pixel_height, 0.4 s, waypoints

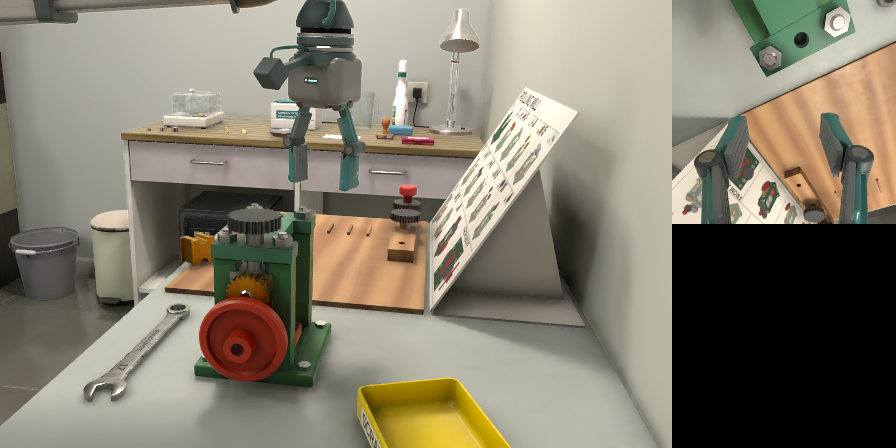R -11 152 725, 0 100 0, -84 0 55, 60. Base. Camera 336, 1 28 96, 100 -3 0

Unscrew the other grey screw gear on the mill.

R277177201499573501500
